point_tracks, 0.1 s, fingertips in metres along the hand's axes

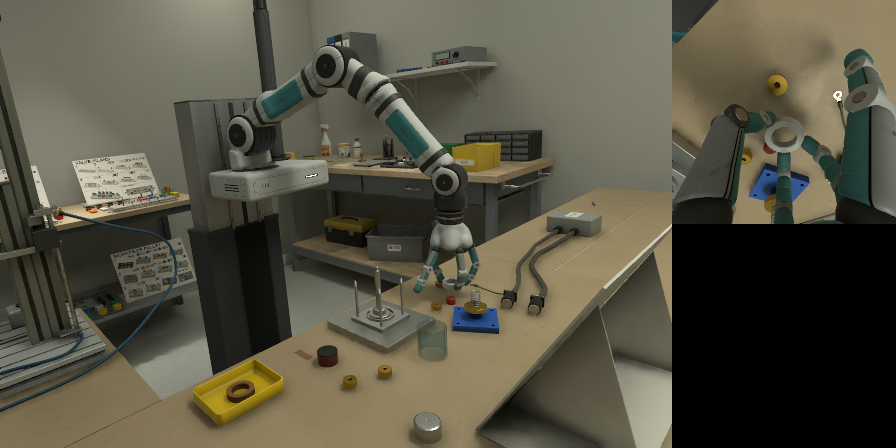R 289 139 1079, 9 97 24, 70 11 -70, 44, tips 0 -29 147, 98 -32 140, 17 25 147, -18 25 147, -100 -33 140. Camera 465, -8 -97 -25
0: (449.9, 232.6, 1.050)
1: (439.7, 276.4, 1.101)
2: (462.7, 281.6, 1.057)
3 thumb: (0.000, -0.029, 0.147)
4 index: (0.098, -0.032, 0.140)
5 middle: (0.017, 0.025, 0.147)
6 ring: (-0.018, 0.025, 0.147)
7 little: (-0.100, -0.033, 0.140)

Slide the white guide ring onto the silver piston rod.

0: (442.4, 216.6, 1.026)
1: (435.2, 262.4, 1.074)
2: (452.4, 266.4, 1.037)
3 thumb: (0.000, -0.023, 0.145)
4 index: (0.097, -0.032, 0.141)
5 middle: (0.015, 0.020, 0.145)
6 ring: (-0.017, 0.022, 0.146)
7 little: (-0.104, -0.034, 0.137)
